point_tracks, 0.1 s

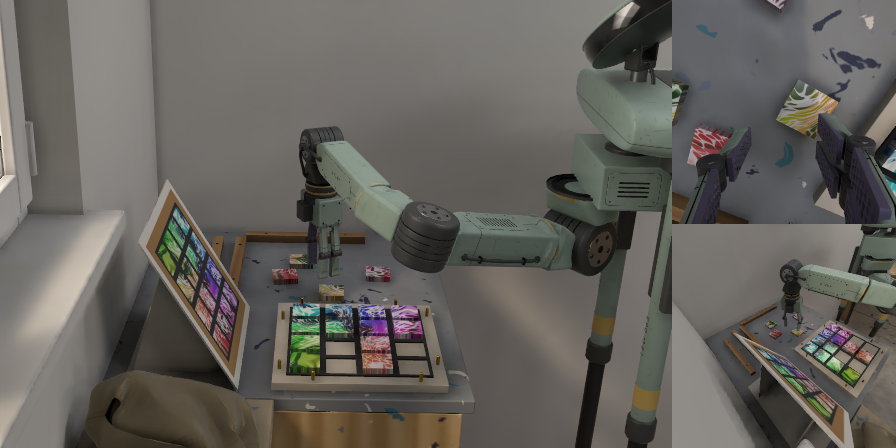R -31 77 1905, -2 93 37, 48 33 -81, 58. Base. Camera 847, 3 -93 -37
0: (320.2, 205.5, 1.861)
1: (310.4, 254.5, 1.937)
2: (328.5, 268.8, 1.873)
base: (0.000, 0.000, 0.000)

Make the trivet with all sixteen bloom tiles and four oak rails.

0: (310.5, 194.4, 1.921)
1: (304.6, 241.6, 2.000)
2: (314.4, 256.3, 1.931)
